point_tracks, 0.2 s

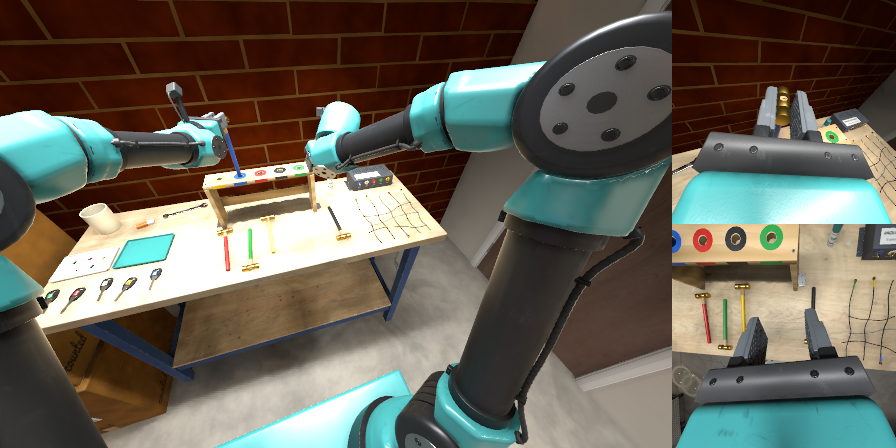R -51 -182 666, -30 14 94, 89 -31 33, 48. L -344 -301 651, 12 -69 72, 99 8 -9, 20. Camera 626, 0 -73 -69
0: (329.0, 142.4, 0.553)
1: (307.1, 164.3, 0.655)
2: (328.1, 159.2, 0.677)
10: (192.7, 136.5, 0.565)
11: (223.0, 119.8, 0.649)
12: (210.1, 119.2, 0.653)

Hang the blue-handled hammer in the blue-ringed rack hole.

10: (193.4, 138.2, 0.568)
11: (220.3, 121.2, 0.653)
12: (213.7, 120.9, 0.655)
